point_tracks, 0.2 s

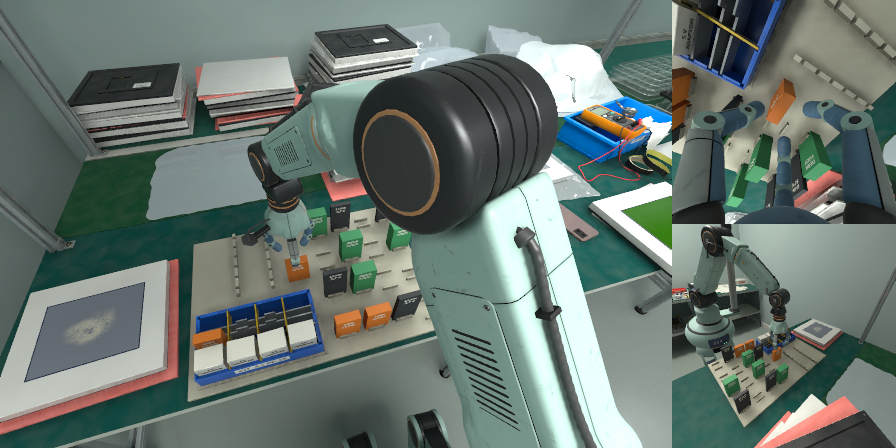R -100 59 694, 0 67 75, -27 -72 64, 51, tips 0 -34 147, 28 17 146, -29 17 147. Base. Camera 1437, 0 -66 -75
0: (285.0, 212.3, 0.604)
1: (294.1, 261.0, 0.671)
2: (288.5, 237.1, 0.716)
3: (0.000, -0.034, 0.147)
4: (0.028, 0.017, 0.146)
5: (-0.029, 0.017, 0.147)
base: (0.000, 0.000, 0.000)

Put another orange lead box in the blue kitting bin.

0: (287.7, 215.9, 0.618)
1: (296.5, 263.2, 0.685)
2: (290.8, 239.5, 0.730)
4: (0.029, 0.017, 0.146)
5: (-0.029, 0.016, 0.146)
